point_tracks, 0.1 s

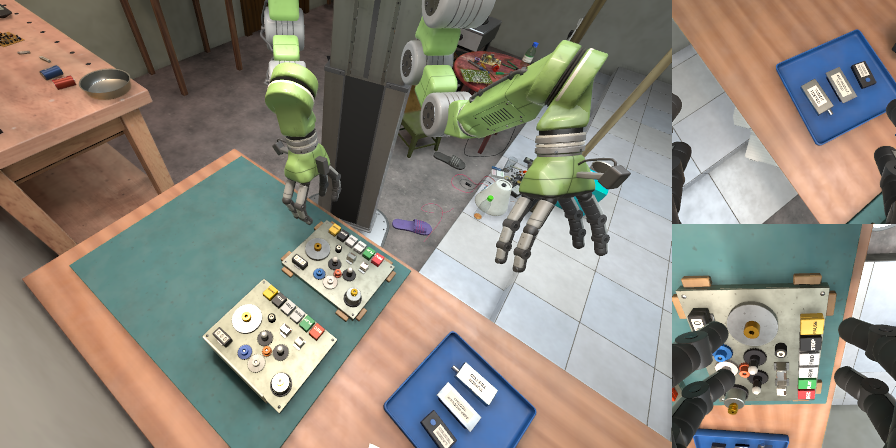R -46 -44 716, 12 71 69, 62 -60 51, 70, tips 18 -43 146, 18 43 147, -18 43 146, -18 -44 147. L 336 43 499, 9 96 25, -97 14 -20, 126, tips 18 74 147, 18 -74 147, -18 -74 147, -18 74 147. Base. Camera 1518, 8 -60 -80
0: (305.0, 158.0, 0.633)
1: (301.1, 215.4, 0.693)
2: (327.3, 192.5, 0.739)
3: (0.018, -0.043, 0.146)
4: (0.018, 0.043, 0.147)
5: (-0.018, 0.043, 0.146)
6: (-0.018, -0.044, 0.147)
10: (556.1, 173.6, 0.469)
11: (509.8, 258.5, 0.484)
12: (587.9, 243.4, 0.513)
13: (0.018, 0.074, 0.147)
14: (0.018, -0.074, 0.147)
15: (-0.018, -0.074, 0.147)
16: (-0.018, 0.074, 0.147)
base: (0.000, 0.000, 0.000)

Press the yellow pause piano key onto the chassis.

done
